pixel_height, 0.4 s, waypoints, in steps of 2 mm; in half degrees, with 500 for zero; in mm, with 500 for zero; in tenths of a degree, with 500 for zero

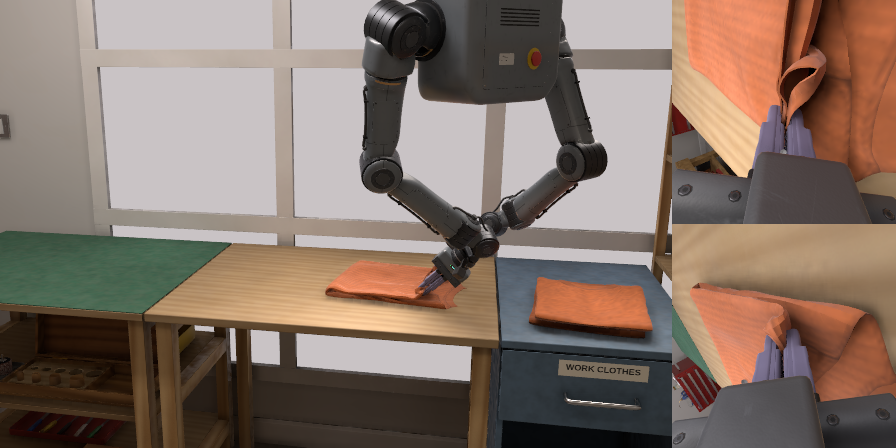R 305 634 2016, -68 70 24, 66 72 -23, 7. L 240 634 1832, -68 70 24, 66 72 -23, 7. Base. Camera 1478, 0 24 97, 100 0 0

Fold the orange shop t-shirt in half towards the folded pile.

R441268420500500500499 L427289420500500500499
